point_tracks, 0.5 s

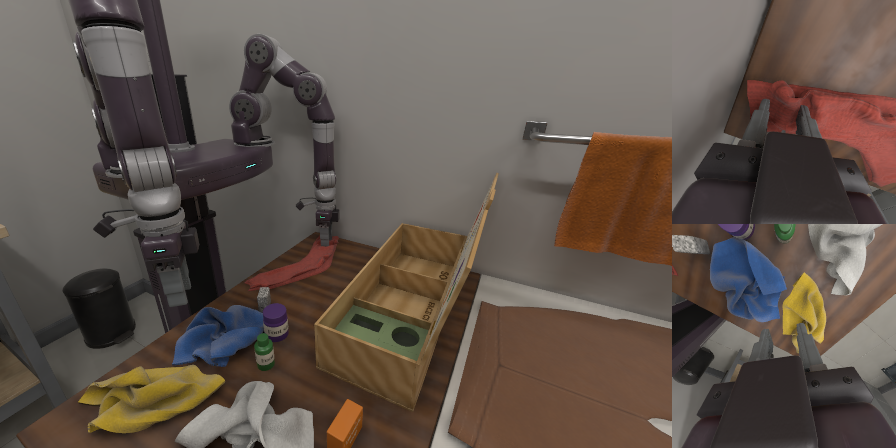R -280 120 570, 1 91 41, 27 39 -88, 36. L -34 56 1136, 2 91 40, -19 40 -90, 40. Base. Camera 532, -1 -91 -41
0: (163.2, 229.4, 0.521)
1: (181.1, 281.3, 0.594)
2: (175.8, 299.5, 0.545)
10: (324.6, 207.3, 1.087)
11: (323.6, 242.6, 1.109)
12: (327.4, 235.1, 1.163)
base: (0.000, 0.000, 0.000)

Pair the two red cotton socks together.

0: (163.2, 229.5, 0.520)
1: (181.1, 281.4, 0.594)
2: (175.8, 299.6, 0.545)
10: (324.8, 207.9, 1.088)
11: (324.1, 242.8, 1.112)
12: (327.4, 236.0, 1.161)
